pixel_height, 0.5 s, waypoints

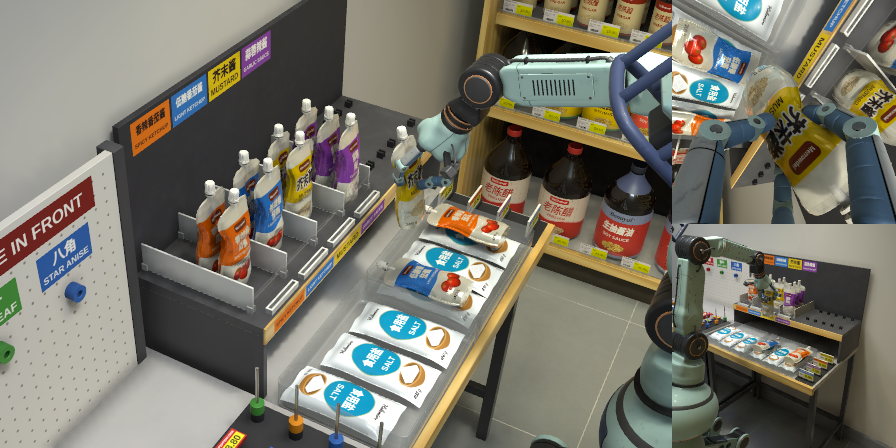R 182 913 1381, -37 90 21, -80 -43 42, 37, tips 0 -19 145, 27 13 147, -28 14 146. Base. Camera 1214, 3 60 80, 100 -4 0

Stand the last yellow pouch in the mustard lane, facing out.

R360161341507500514485t500501499i493499498m507499498 B500500500
